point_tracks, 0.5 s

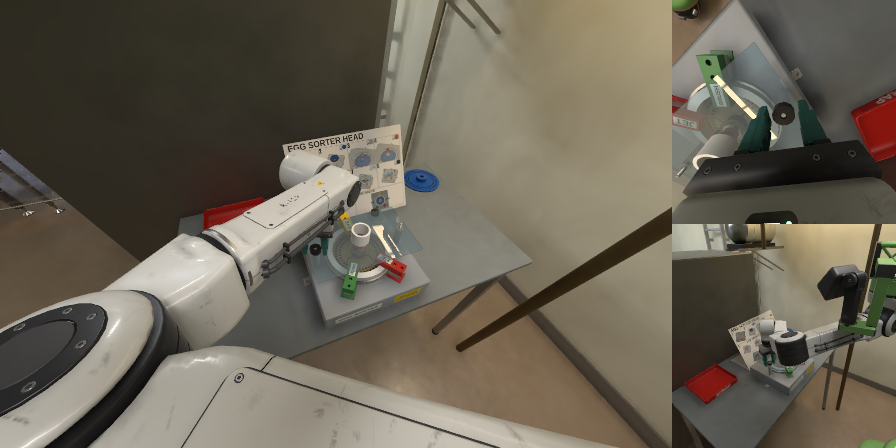R -53 61 568, 0 67 75, -100 -5 5, 40. Base. Camera 1444, 0 -66 -75
0: (310.1, 214.1, 0.479)
1: (325.9, 247.6, 0.567)
2: (302.5, 246.3, 0.570)
base: (0.000, 0.000, 0.000)

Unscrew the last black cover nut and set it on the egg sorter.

0: (310.2, 214.3, 0.479)
1: (318.4, 248.1, 0.567)
2: (310.4, 246.2, 0.571)
